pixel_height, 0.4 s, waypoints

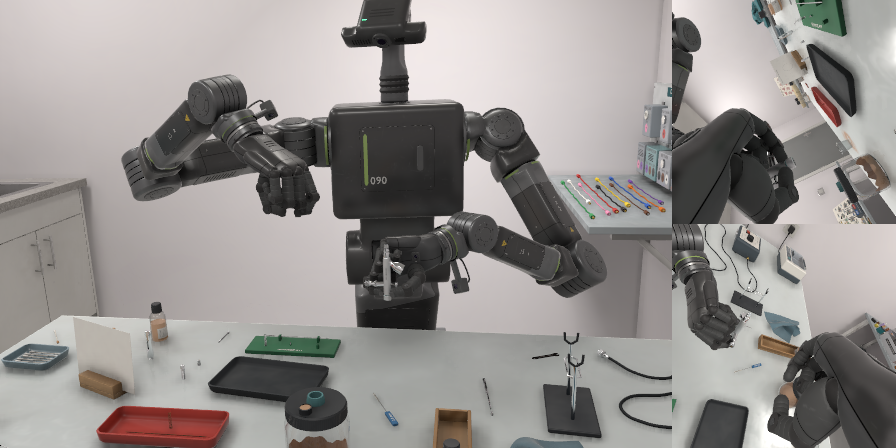R -82 222 935, 5 100 -3, 84 -6 -54, 7, tips 17 31 106, 18 63 108, 6 43 74, -10 40 66, -22 39 59. L 63 350 930, -37 24 -90, 92 0 -38, 0, tips 18 -35 106, 19 -54 108, 7 -45 63, -10 -43 56, -22 -42 51. Base. Camera 502, -1 24 97, 100 4 0

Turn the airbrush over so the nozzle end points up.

R378235249500500500500t500501500i499500500m500500500r500500500l500500499 L384293152500500500500t502480489i505521481m500500500r500501501l501500500
